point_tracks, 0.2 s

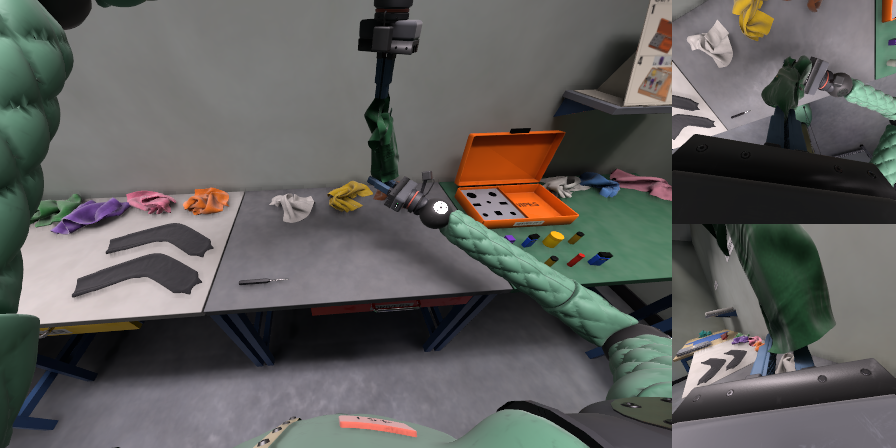R 118 -142 695, -80 -54 26, 58 -57 59, 21. L 104 -300 508, 0 72 70, 87 35 -36, 3. Base. Head -5 44. Camera 1441, 0 -71 -70
0: (407.4, 196.9, 0.663)
1: (369.9, 180.3, 0.683)
2: (376.2, 174.3, 0.707)
10: (390.0, 19.4, 0.424)
11: (385.7, 91.5, 0.504)
12: (376.2, 90.1, 0.512)
base: (0.000, 0.000, 0.000)
head: (-0.088, 0.767)

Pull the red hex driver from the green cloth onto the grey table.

0: (408.4, 195.2, 0.658)
1: (370.5, 178.5, 0.677)
2: (376.9, 172.5, 0.701)
10: (389.9, 19.2, 0.424)
11: (385.4, 91.3, 0.504)
12: (376.3, 90.0, 0.512)
